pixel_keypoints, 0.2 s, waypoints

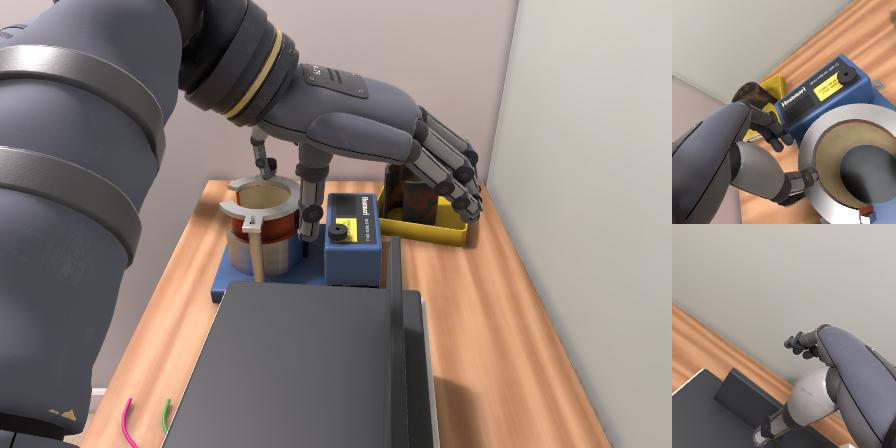R 35 -12 393, 21 74 64, 97 -25 -3, 96, tips 15 -12 123, 21 106 124, 4 106 125, -13 107 122, -28 104 102. L -80 -93 821, 0 84 54, -100 0 1, 36, tips 34 -18 124, 23 -68 125, 6 -68 125, -10 -41 57, -22 -41 52. Base. Camera 517, 0 -84 -54

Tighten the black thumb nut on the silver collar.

R515258504472501503616446503 L431301512421411506451407515t485495501i500500500m500498500r500501506l501502503 B500500500
